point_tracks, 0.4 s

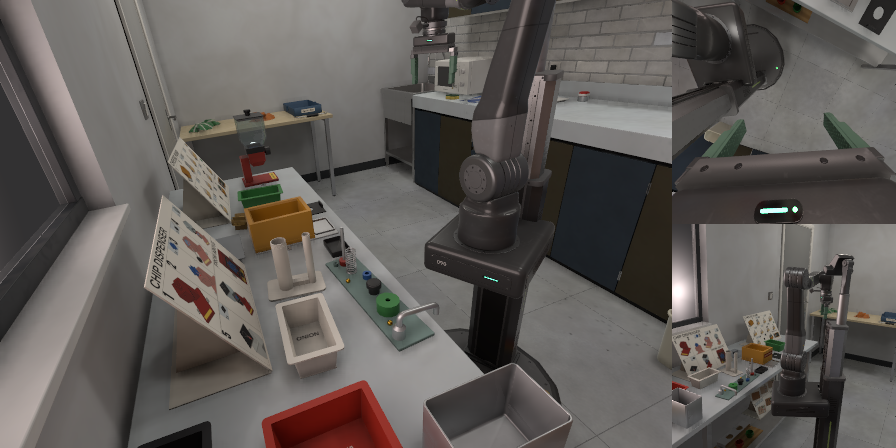R 292 -436 1064, 9 89 45, -74 -24 63, 110. Base. Camera 564, -9 -89 -45
0: (432.9, 33.7, 1.010)
1: (452.1, 78.2, 1.023)
2: (412.8, 78.9, 1.105)
base: (0.000, 0.000, 0.000)

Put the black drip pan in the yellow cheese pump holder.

0: (415.4, 61.0, 1.008)
1: (433.8, 105.6, 1.019)
2: (397.7, 103.5, 1.107)
